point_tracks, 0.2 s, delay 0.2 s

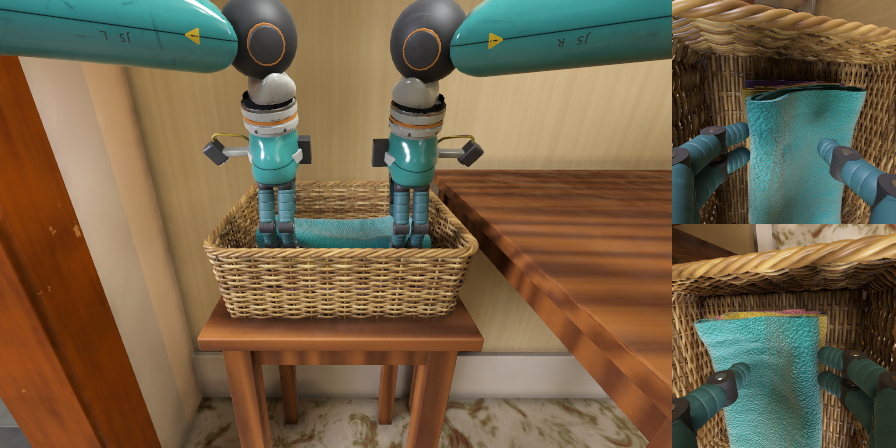R 92 1 453, 2 75 67, 1 67 -75, 56, tips 0 -37 145, 12 36 146, -12 36 146. L -71 -1 449, 1 75 67, 1 -67 75, 56, tips 0 37 145, 12 -36 146, -12 -36 146. Base. Head 0 24. Camera 957, 0 -91 -41
0: (410.0, 149.0, 0.373)
1: (394.2, 207.1, 0.482)
2: (402.6, 241.9, 0.425)
3: (0.000, -0.037, 0.145)
4: (0.012, 0.036, 0.146)
5: (-0.012, 0.036, 0.146)
10: (274.6, 146.5, 0.369)
11: (289.0, 205.6, 0.478)
12: (282.3, 240.6, 0.421)
13: (0.000, 0.037, 0.145)
14: (0.012, -0.036, 0.146)
15: (-0.012, -0.036, 0.146)
base: (0.000, 0.000, 0.000)
head: (0.002, 0.419)

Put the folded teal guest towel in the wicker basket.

0: (412.1, 128.9, 0.366)
1: (395.4, 193.8, 0.473)
2: (404.3, 226.9, 0.415)
5: (-0.012, 0.037, 0.146)
10: (272.9, 125.3, 0.362)
11: (288.1, 191.6, 0.469)
12: (281.1, 224.6, 0.411)
